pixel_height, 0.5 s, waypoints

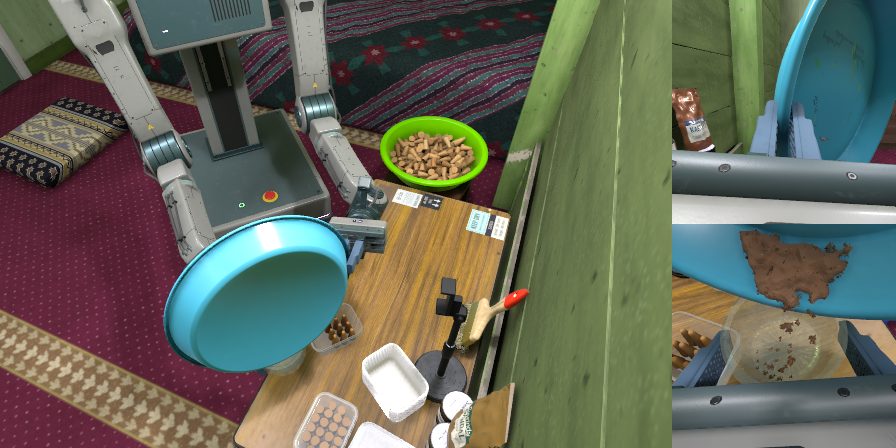R -149 816 385, 65 56 -52, -63 0 -78, 97. L -14 633 453, -24 -28 -93, -97 9 23, 10. Camera 927, -4 76 65, 100 5 0

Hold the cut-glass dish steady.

R278348112500500500495 L334251295477500487490
